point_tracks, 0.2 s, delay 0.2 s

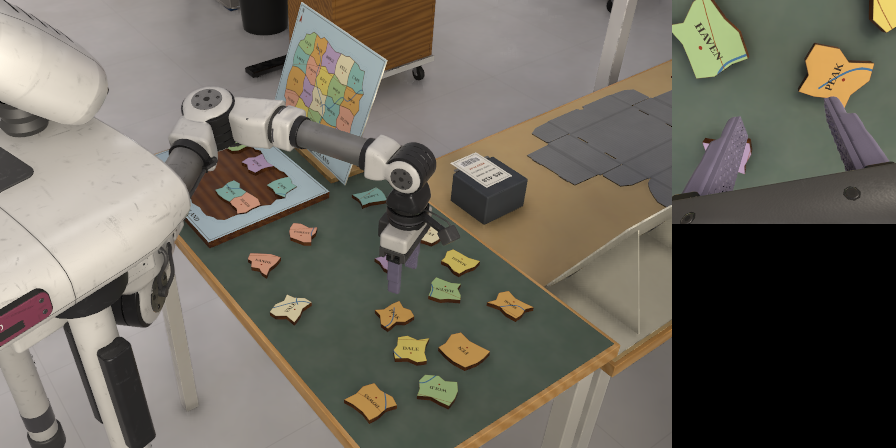R 117 87 1353, 0 78 62, -47 55 -69, 63. Base. Camera 973, -1 -78 -62
0: (406.0, 218.8, 1.278)
1: (411.5, 258.8, 1.382)
2: (392.0, 286.8, 1.324)
base: (0.000, 0.000, 0.000)

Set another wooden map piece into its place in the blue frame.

0: (451.9, 257.5, 1.208)
1: (457.1, 297.5, 1.309)
2: (433.0, 326.7, 1.256)
